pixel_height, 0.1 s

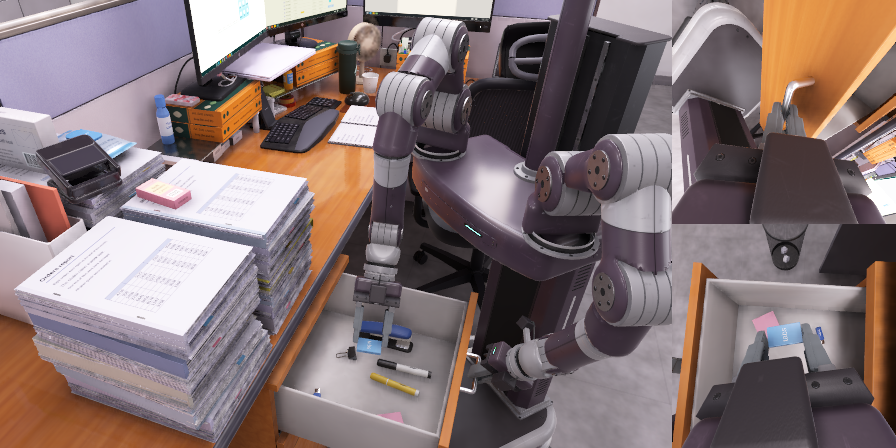R 69 782 716, -15 80 -58, -99 -9 13, 49. L 303 882 704, -42 79 44, -78 -57 28, 10. Camera 1008, 0 57 82, 100 0 0

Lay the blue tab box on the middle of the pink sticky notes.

R374350182502481495490 L476371127501501500490
